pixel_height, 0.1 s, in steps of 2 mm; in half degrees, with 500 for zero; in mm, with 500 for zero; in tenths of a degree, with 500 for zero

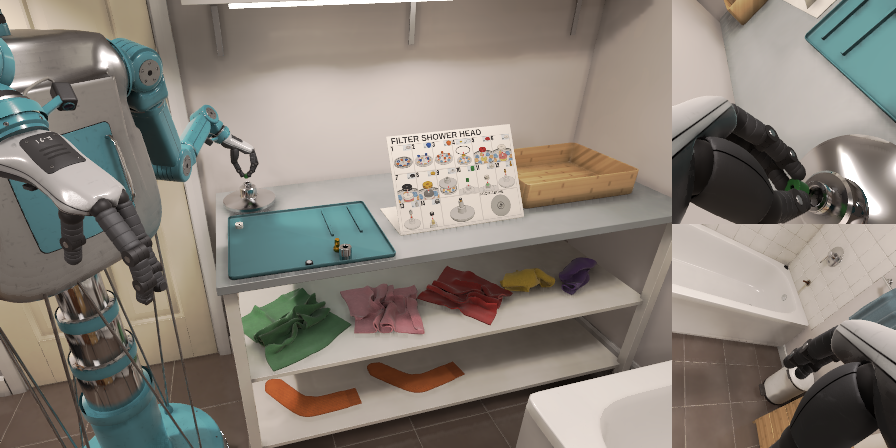R -228 236 363, 0 100 0, 88 0 -48, 96, tips 15 -12 123, 21 106 124, 4 106 125. L -325 548 1419, 0 100 0, -96 0 -29, 8, tips 15 -35 124, 24 -57 125, 6 -59 125. Base. Camera 1465, -1 47 88, 100 3 0

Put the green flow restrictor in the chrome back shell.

R109267614 L245173457500500500492t501490497i499505498m499506497 B500500500
